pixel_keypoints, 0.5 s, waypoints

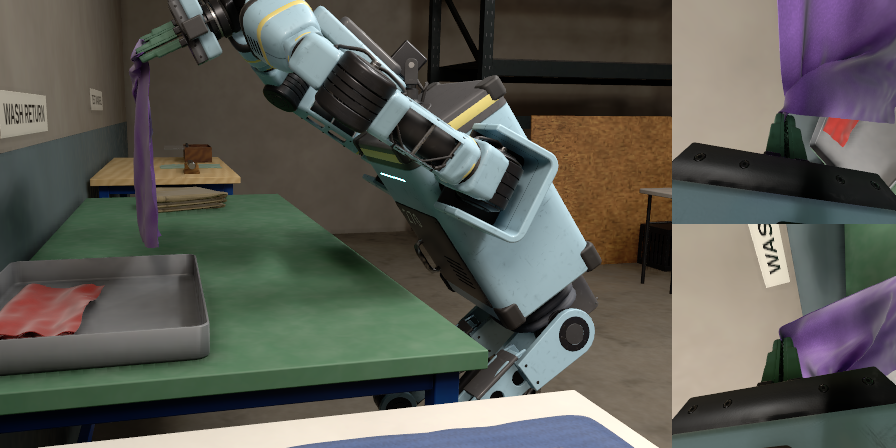R -379 -365 1325, -88 46 -12, 42 87 25, 2. L -330 -294 1140, -88 46 -12, 42 87 25, 3. Base. Camera 339, 1 -99 -17

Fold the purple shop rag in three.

R365190500310222501314234499 L372201500312252499307238501 B487415499
